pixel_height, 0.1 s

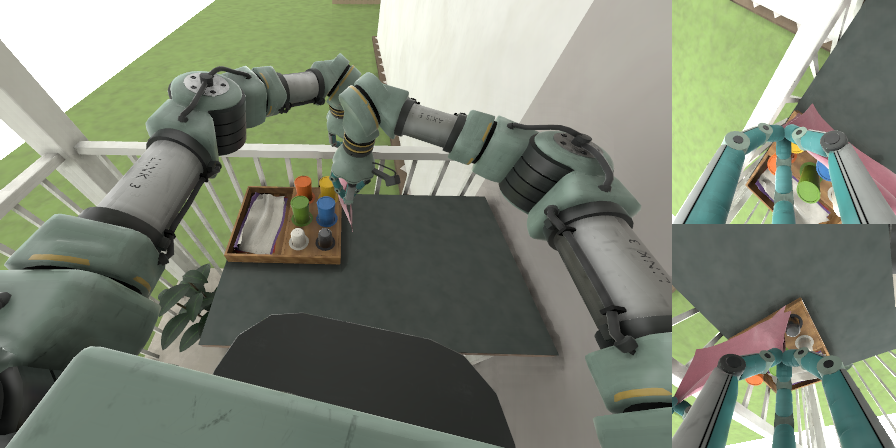R 26 443 435, -10 99 10, -88 -4 -47, 0, tips 0 -10 145, 5 2 144, -5 3 144. L 32 442 657, 11 90 42, 86 12 -49, 1, tips 0 9 145, 7 -3 144, -8 -5 145. Base. Head 12 52. Camera 707, 0 79 62, 100 0 0

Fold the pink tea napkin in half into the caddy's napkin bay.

R347195265t500510494i488494492m512493492 L346141265500500500499t500489494i487507492m514508491 B499506500 E501500
